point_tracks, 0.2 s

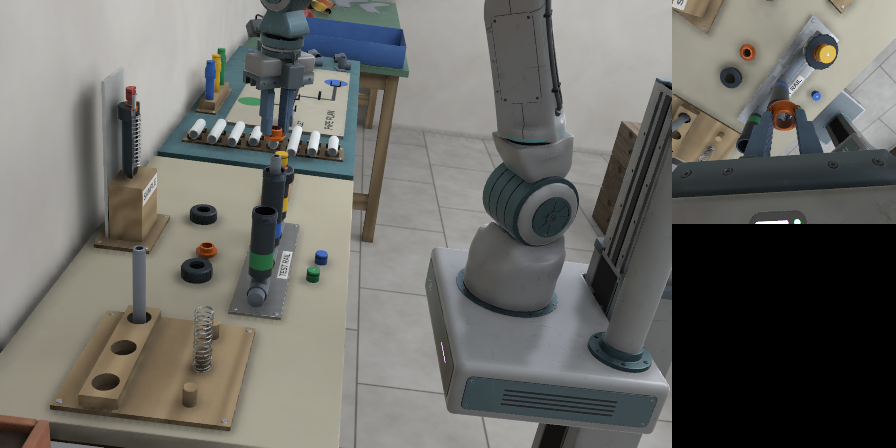R -103 -166 1198, -12 89 44, 75 -21 62, 25. Camera 1469, 12 -89 -44
0: (279.9, 53.9, 1.145)
1: (263.2, 126.4, 1.184)
2: (284.5, 123.1, 1.212)

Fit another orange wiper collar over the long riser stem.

0: (282.2, 60.0, 1.128)
1: (267.1, 133.2, 1.169)
2: (285.4, 130.2, 1.192)
